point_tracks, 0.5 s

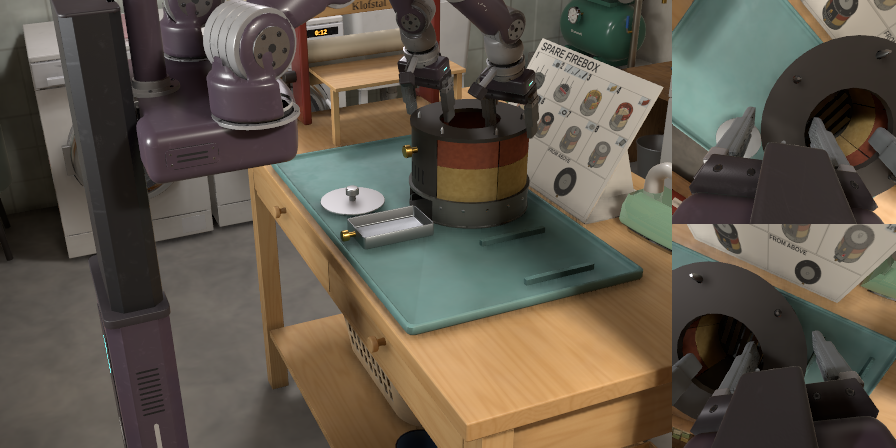R 344 -193 1687, 20 74 64, 81 24 -54, 78. L 195 -236 1784, 19 74 64, 81 25 -53, 78. Base. Camera 792, -4 -89 -45
0: (505.7, 72.3, 1.610)
1: (487.8, 120.1, 1.713)
2: (533.3, 129.2, 1.661)
10: (421.7, 59.2, 1.707)
11: (450.0, 113.5, 1.758)
12: (408.9, 105.1, 1.810)
base: (0.000, 0.000, 0.000)

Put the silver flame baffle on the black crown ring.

0: (505.6, 67.1, 1.604)
1: (487.7, 115.4, 1.707)
2: (533.4, 124.4, 1.655)
10: (421.6, 53.8, 1.701)
11: (450.0, 108.5, 1.752)
12: (408.7, 100.2, 1.804)
